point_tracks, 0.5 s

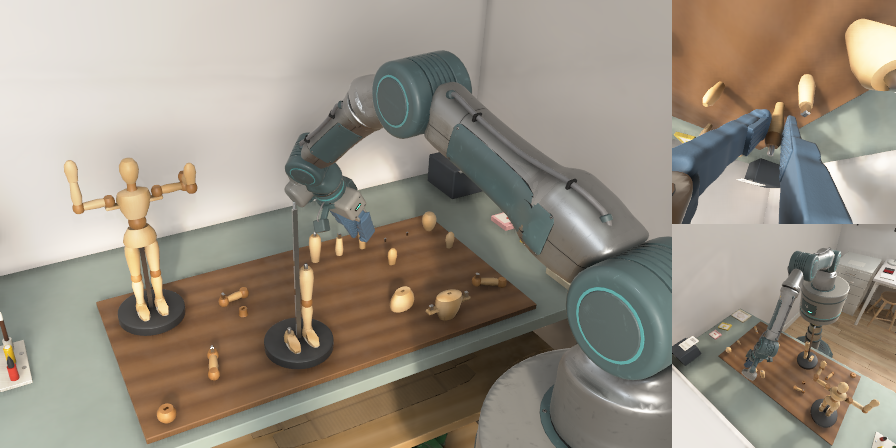R 44 12 1521, 37 52 77, -73 -35 59, 18. Camera 844, 0 -86 -51
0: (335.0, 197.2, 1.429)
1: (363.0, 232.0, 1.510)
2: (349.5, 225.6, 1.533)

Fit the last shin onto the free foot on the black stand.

0: (335.0, 181.9, 1.412)
1: (362.6, 217.5, 1.495)
2: (350.6, 212.1, 1.514)
